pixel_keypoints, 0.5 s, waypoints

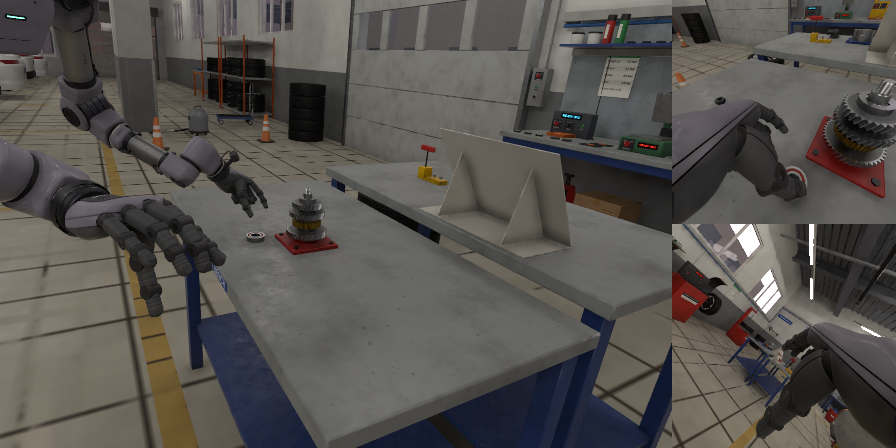R -165 63 455, 54 83 -12, 67 -51 -54, 96, tips 15 -12 123, 26 105 124, 5 106 125, -16 106 122, -40 102 103. L -229 -43 1236, 45 88 14, -23 26 -94, 49, tips 15 -3 125, 24 -90 126, 5 -44 74, -11 -40 66, -27 -38 60. Base. Camera 484, 7 -94 -34

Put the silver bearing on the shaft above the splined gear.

R290448500 L390435508406493512414486506t500499500i500500500m500500500r500500500l500500500 B500500500
